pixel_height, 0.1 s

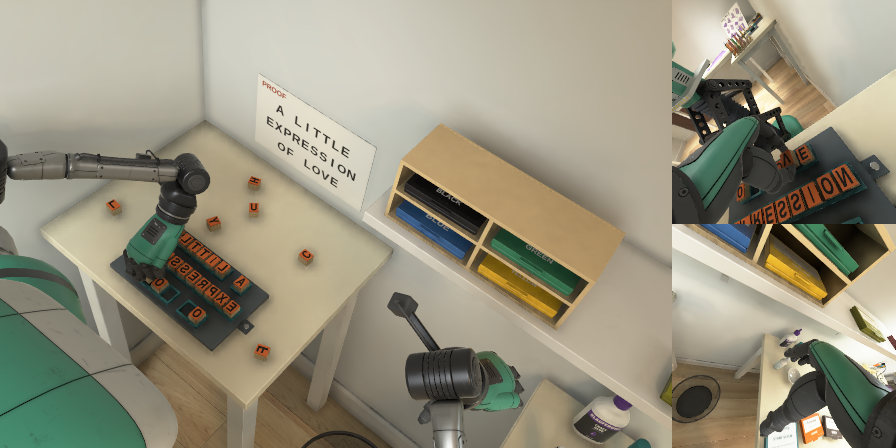R 277 787 354, 0 100 0, 88 0 47, 96, tips 15 -12 123, 21 106 124, 4 106 125, -13 107 122, -28 104 102. L -214 1011 671, 0 100 0, 60 0 80, 9, tips 15 -30 124, 15 -64 125, 7 -45 62, -10 -43 56, -22 -42 51. Base. Camera 1060, 10 77 63, 99 -13 0

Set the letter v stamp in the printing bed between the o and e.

R460397273 L149271043500500500491t501488497i502511496m500500500r500501500l501500500 B500500500
